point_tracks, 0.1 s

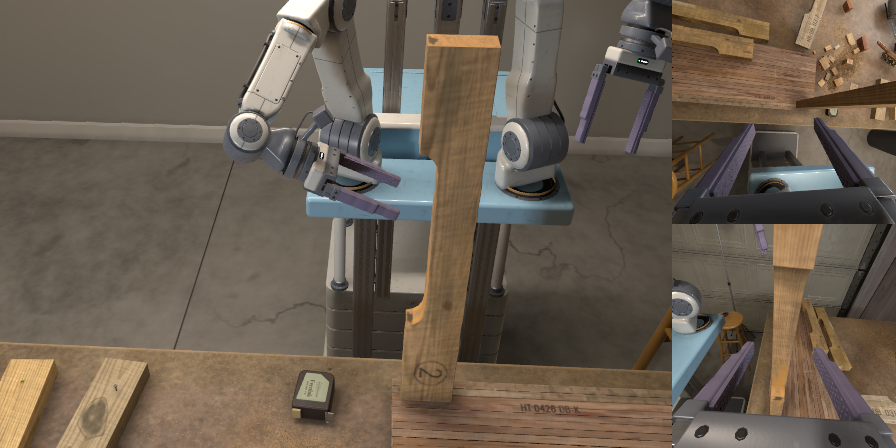R 87 -44 1178, 92 36 17, -8 60 -80, 80. L 426 -132 1175, -22 92 31, -96 -15 -24, 80. Camera 2039, 0 -80 -60
0: (320.2, 166.7, 1.157)
1: (391.3, 177.4, 1.217)
2: (389.8, 213.6, 1.138)
10: (632.8, 63.4, 1.138)
11: (578.2, 133.3, 1.163)
12: (633.7, 144.7, 1.187)

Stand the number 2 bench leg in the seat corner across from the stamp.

0: (325.8, 167.1, 1.157)
1: (396.6, 177.8, 1.217)
2: (395.3, 214.1, 1.138)
10: (632.7, 63.2, 1.138)
11: (578.1, 133.2, 1.163)
12: (633.7, 144.6, 1.187)
